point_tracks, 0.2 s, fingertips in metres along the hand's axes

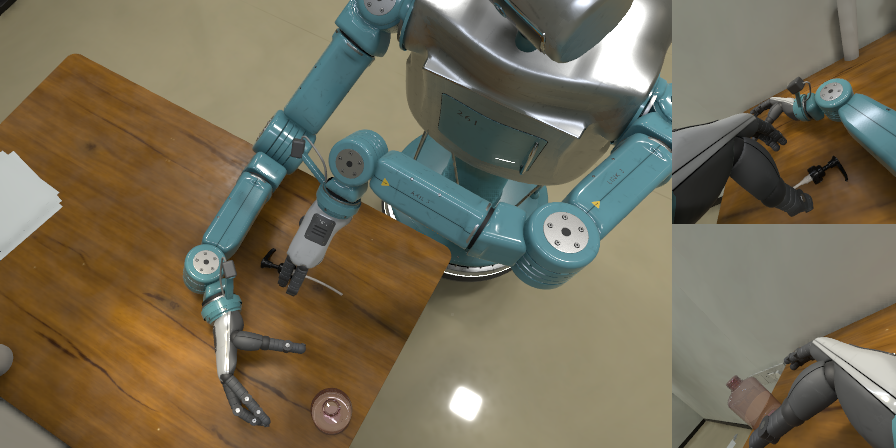R -84 242 861, 89 45 -5, -43 82 -37, 96, tips 15 -12 123, 21 106 124, 4 106 125. L -61 55 914, -21 33 92, 36 -85 38, 78, tips 15 -1 124, 21 -93 126, 4 -93 125. Camera 950, 0 -41 -91
0: (210.2, 345.8, 0.867)
1: (297.0, 347.3, 0.882)
2: (261.5, 417.9, 0.839)
3 thumb: (0.015, -0.012, 0.123)
4 index: (0.021, 0.106, 0.124)
5 middle: (0.004, 0.106, 0.125)
10: (310.1, 233.9, 0.804)
11: (308.7, 230.8, 0.933)
12: (285.6, 283.6, 0.895)
13 thumb: (0.015, -0.001, 0.124)
14 index: (0.021, -0.093, 0.126)
15 middle: (0.004, -0.093, 0.125)

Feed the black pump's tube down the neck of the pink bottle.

0: (210.1, 345.8, 0.867)
1: (296.9, 347.2, 0.882)
2: (261.4, 417.8, 0.840)
10: (307.5, 236.3, 0.813)
11: (305.5, 235.3, 0.940)
12: (284.6, 282.7, 0.907)
13 thumb: (0.015, -0.005, 0.124)
14 index: (0.021, -0.090, 0.126)
15 middle: (0.004, -0.089, 0.125)
